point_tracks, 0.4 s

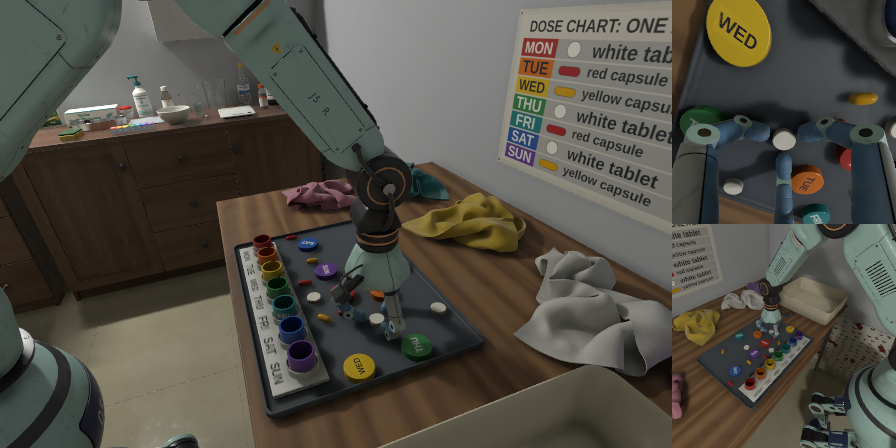R 67 157 608, 5 88 48, -38 -43 82, 34, tips 0 -25 133, 22 13 133, -22 12 132. Camera 1220, -6 -88 -48
0: (376.2, 258.5, 0.551)
1: (384.4, 331.1, 0.586)
2: (368.6, 309.6, 0.630)
3: (0.000, -0.025, 0.133)
4: (0.022, 0.013, 0.133)
5: (-0.022, 0.012, 0.132)

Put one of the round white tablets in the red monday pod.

0: (376.2, 258.6, 0.551)
1: (382.6, 328.8, 0.590)
2: (370.1, 311.8, 0.626)
3: (0.000, -0.020, 0.133)
4: (0.016, 0.009, 0.133)
5: (-0.017, 0.010, 0.133)
